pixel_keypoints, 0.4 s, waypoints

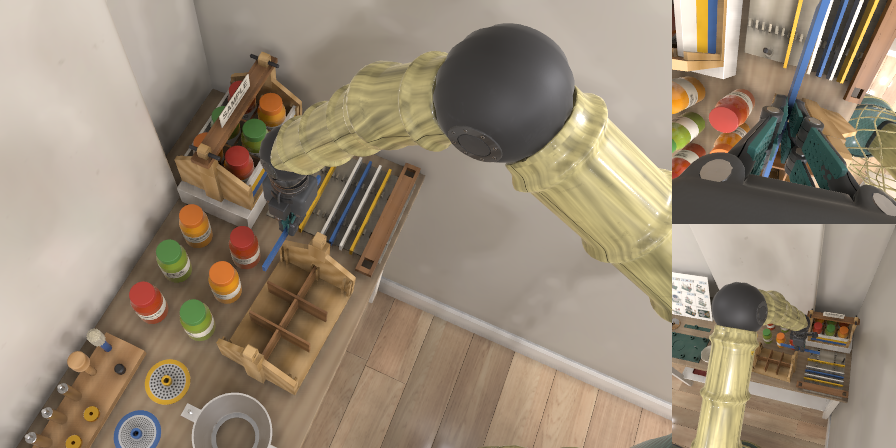R -81 -9 1178, -3 43 90, 89 42 -17, 5. Camera 2003, 4 -43 -90

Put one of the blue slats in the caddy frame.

R413547479414581481423589481
